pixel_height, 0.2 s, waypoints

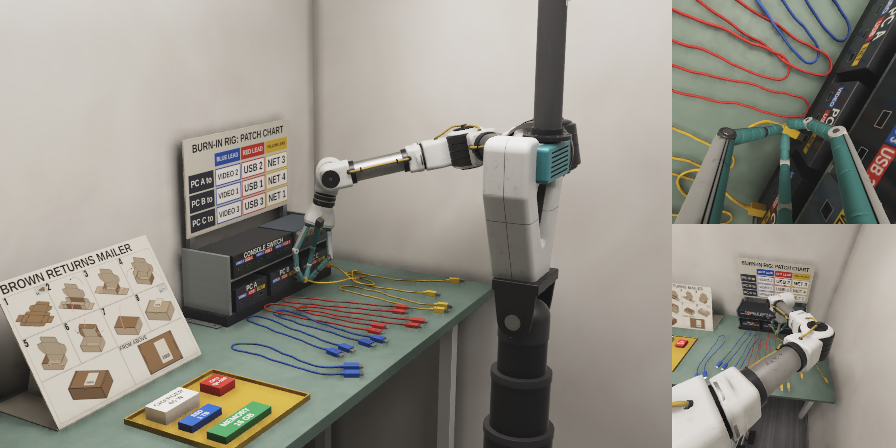R -81 722 2255, -22 97 -4, -84 -17 52, 8, tips 0 -9 199, 15 3 202, -6 5 200. Base. Camera 781, 0 25 97, 100 0 0

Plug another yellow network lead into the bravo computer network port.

R304275059500500500498t500508497i475491490m521494491 B500500500
